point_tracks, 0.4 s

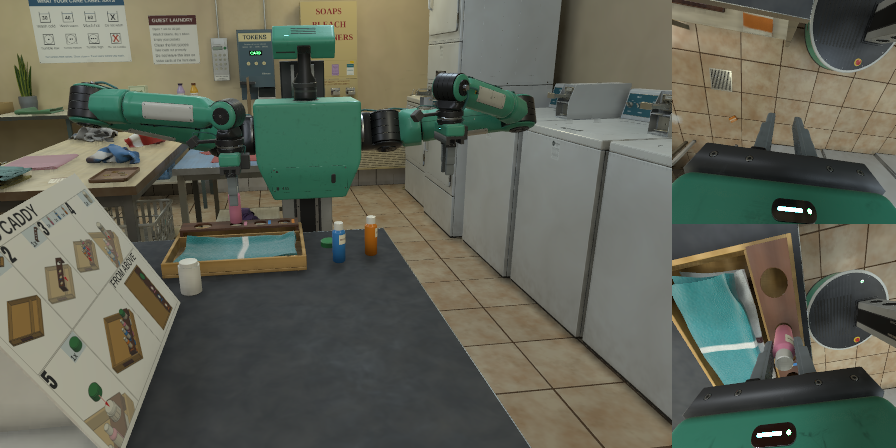R -254 -63 1284, 2 95 32, -11 -32 94, 29. L 293 -145 1354, 2 95 31, -9 -31 95, 26. Base. Camera 443, -2 -95 -30
0: (229.5, 150.2, 1.245)
1: (232.7, 200.6, 1.261)
2: (234.2, 195.4, 1.306)
10: (448.3, 121.9, 1.317)
11: (443.7, 166.2, 1.376)
12: (448.9, 169.8, 1.332)
base: (0.000, 0.000, 0.000)

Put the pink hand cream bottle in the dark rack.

0: (230.7, 166.2, 1.258)
1: (234.3, 214.1, 1.287)
2: (234.9, 211.8, 1.306)
10: (448.4, 122.0, 1.317)
11: (443.7, 166.2, 1.376)
12: (448.9, 169.8, 1.332)
